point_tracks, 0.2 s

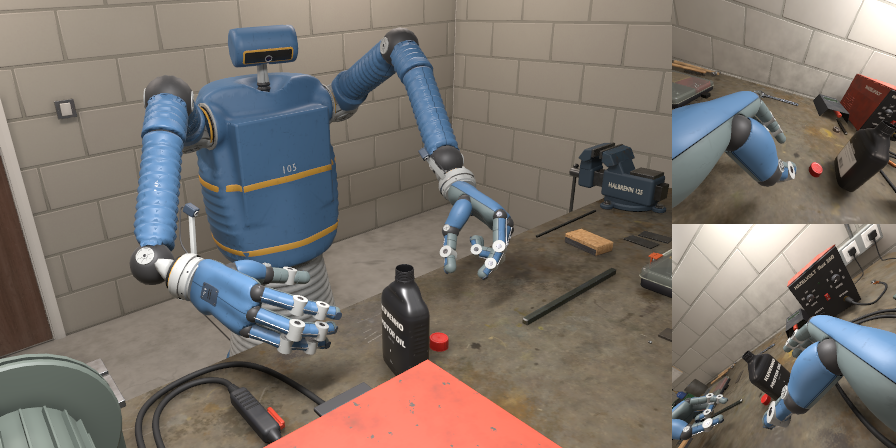R -45 136 1059, 91 13 40, 34 34 -88, 142, tips 26 -9 198, 37 159 200, 7 159 200, -22 160 194. L 289 92 1234, -34 89 -32, -82 -11 56, 29, tips 27 -37 198, 27 -113 199, 11 -70 119, -18 -65 106. Camera 1594, -5 -92 -38
0: (249.3, 290.1, 1.010)
1: (298.8, 276.9, 1.130)
2: (325.2, 316.3, 0.988)
3: (0.026, -0.009, 0.198)
4: (0.037, 0.159, 0.200)
5: (0.007, 0.159, 0.200)
6: (-0.022, 0.160, 0.194)
10: (481.2, 216.8, 1.272)
11: (456.6, 263.6, 1.248)
12: (477.9, 267.0, 1.220)
13: (0.027, -0.037, 0.198)
14: (0.027, -0.113, 0.199)
15: (0.011, -0.070, 0.119)
16: (-0.018, -0.065, 0.106)

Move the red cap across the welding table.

0: (273.9, 302.2, 0.975)
1: (321.6, 288.1, 1.096)
2: (353.1, 330.3, 0.954)
6: (-0.022, 0.159, 0.194)
10: (480.6, 231.7, 1.245)
11: (454.2, 279.7, 1.224)
12: (477.7, 284.4, 1.195)
13: (0.026, -0.034, 0.198)
14: (0.026, -0.116, 0.199)
15: (0.011, -0.070, 0.120)
